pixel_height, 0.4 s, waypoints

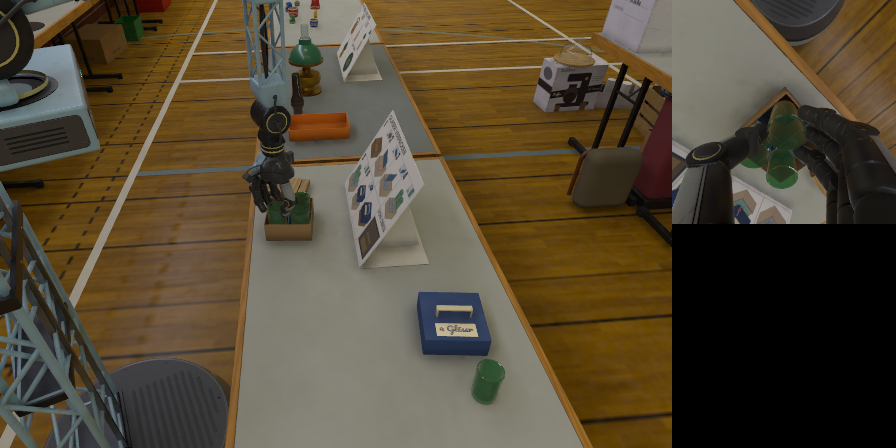R -178 790 1091, -3 100 1, -71 -3 70, 47, tips 0 -33 176, 30 26 178, 0 37 179, -30 25 177. Base. Camera 893, -1 62 79, 100 1 0

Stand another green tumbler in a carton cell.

R276208092500500500486t500510497i500500500m500484496r500501500 B500500500
